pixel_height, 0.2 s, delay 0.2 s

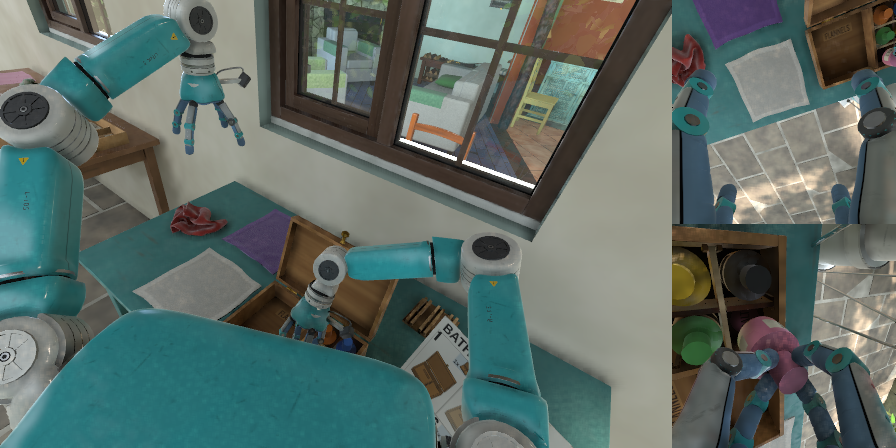R -22 665 401, -29 89 -34, -94 -34 -9, 21, tips 0 -15 122, 17 0 123, 0 20 123, -16 0 123. L -243 305 666, 0 100 0, 98 0 -20, 126, tips 0 73 123, 73 0 123, 0 -73 123, -73 0 123. Base. Camera 811, 6 61 79, 100 -10 0

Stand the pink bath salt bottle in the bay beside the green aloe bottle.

R296350135500500500485t500510495i480504490m502479489r518504491 L207134506 B500500500
